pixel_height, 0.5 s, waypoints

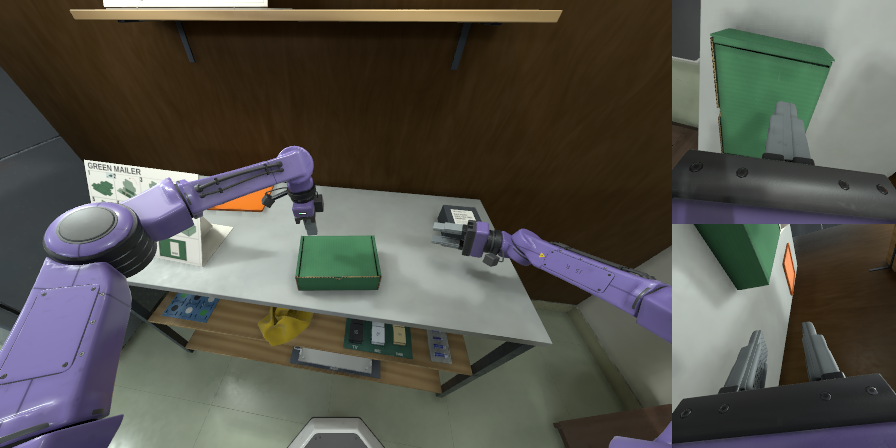R 301 483 461, -88 20 42, -17 -98 10, 40. L -69 461 453, 10 99 0, -1 0 100, 0. Base. Head 0 44. Camera 621, 0 69 72, 100 0 0

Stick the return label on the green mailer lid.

R497233120502566500500 L311229160
